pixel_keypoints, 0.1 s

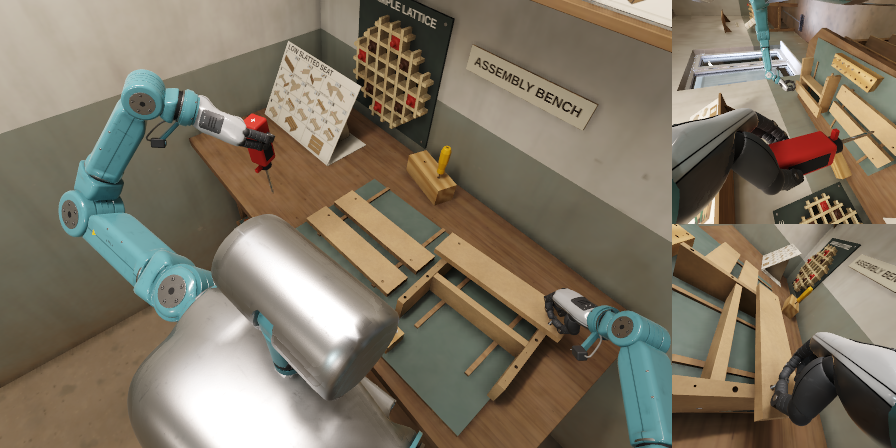R 499 219 903, 2 55 83, -20 -82 54, 0, tips 17 36 107, 19 51 108, 6 44 67. L -166 -186 820, 45 -10 89, -82 -43 37, 36, tips 16 -21 124, 23 -72 126, 7 -71 125. Base. Camera 959, 0 -64 -77

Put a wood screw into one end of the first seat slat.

R737612505t500502499i500497498m500500500 L379357499414362496427372502t504464487i498520494m499518493
